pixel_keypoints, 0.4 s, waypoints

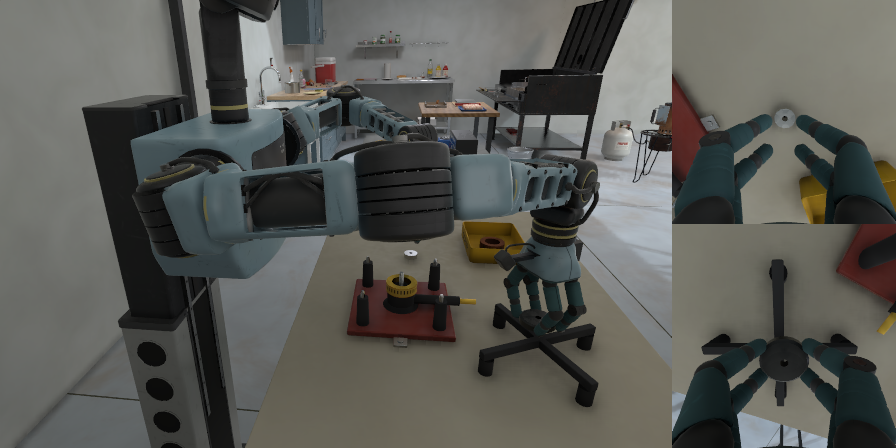R 318 145 674, 2 93 37, -30 -35 89, 35, tips 19 -25 131, 19 26 131, -19 25 131, -19 -26 131. L 180 21 1016, 2 93 38, 44 -34 83, 24, tips 18 20 131, 19 -20 131, -19 -20 131, -19 20 131. Base. Camera 474, -2 -93 -38

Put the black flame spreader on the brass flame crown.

R612457608613563613601548589t500514496i500477492m500476492r500523493 L577439500577506503571518497t500500499i500500500m500500500r500500500 B500500500
